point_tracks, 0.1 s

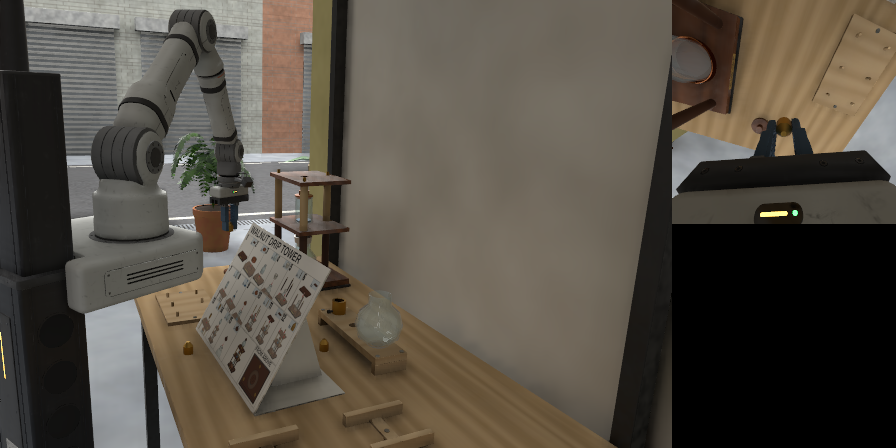R -318 6 1648, -4 97 22, -63 15 -76, 21. Base. Camera 1293, 3 -97 -22
0: (228.4, 185.2, 1.621)
1: (233.9, 223.9, 1.663)
2: (223.3, 226.0, 1.632)
base: (0.000, 0.000, 0.000)

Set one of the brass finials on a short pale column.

0: (237.5, 168.0, 1.618)
1: (241.5, 207.3, 1.657)
2: (234.0, 208.9, 1.631)
